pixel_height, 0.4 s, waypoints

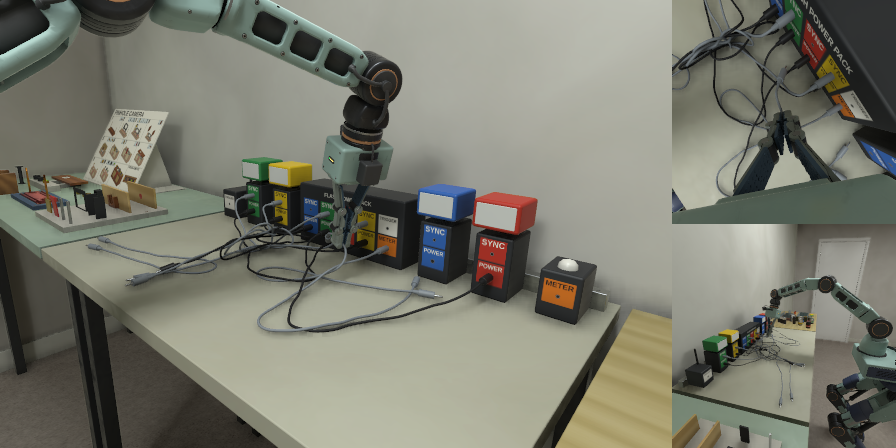R 14 235 753, -14 95 27, 87 -1 49, 3. Base. Camera 312, 0 27 96, 100 -2 0

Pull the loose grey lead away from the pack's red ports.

R323243084504471504497 B500500500
